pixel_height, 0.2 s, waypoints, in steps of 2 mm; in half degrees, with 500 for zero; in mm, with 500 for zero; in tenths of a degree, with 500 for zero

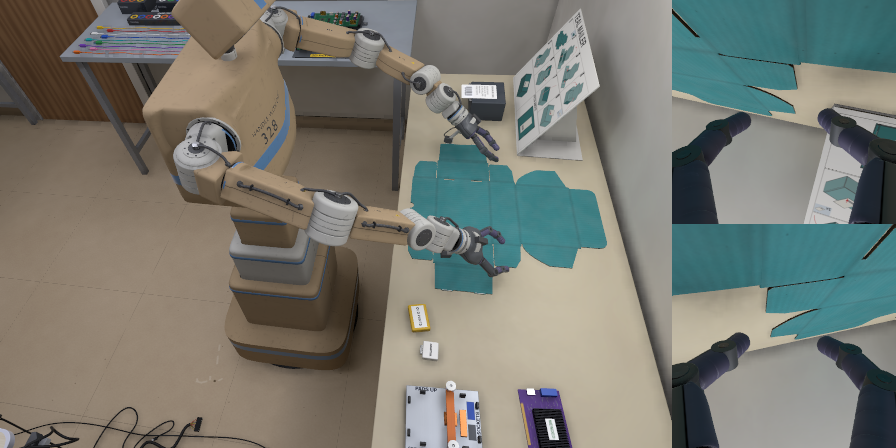R 338 968 651, 79 60 14, 4 -27 96, 58, tips 0 -38 146, 0 37 147. L 401 970 1026, 69 60 -39, 29 27 92, 58, tips 0 38 146, 0 -37 147. Base. Camera 1822, -7 78 63, 100 9 0

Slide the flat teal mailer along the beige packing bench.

R500253428500500500499t500500500i500500500 L494151427500500500499t500500500i500500500 B500500500
